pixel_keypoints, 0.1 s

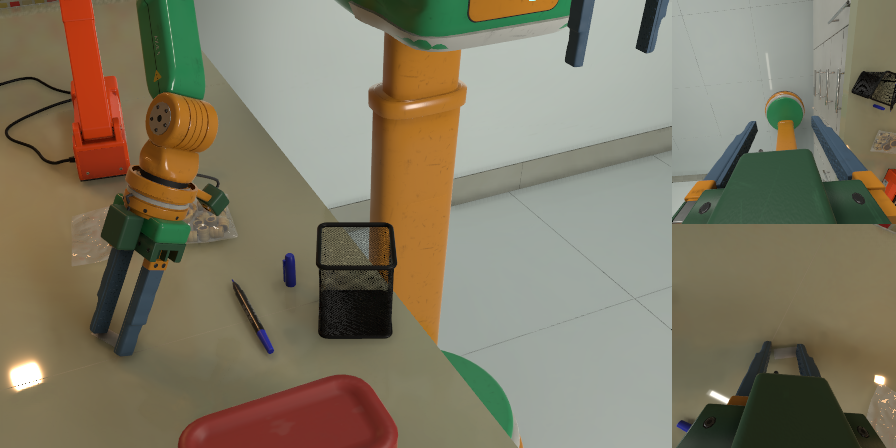R -228 111 812, -35 91 21, -70 -40 59, 36. L 282 -181 808, 0 83 56, -91 23 -34, 80. Camera 563, 0 -83 -56

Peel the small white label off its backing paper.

R313513508296692510265649512 L797100498732247498810225498
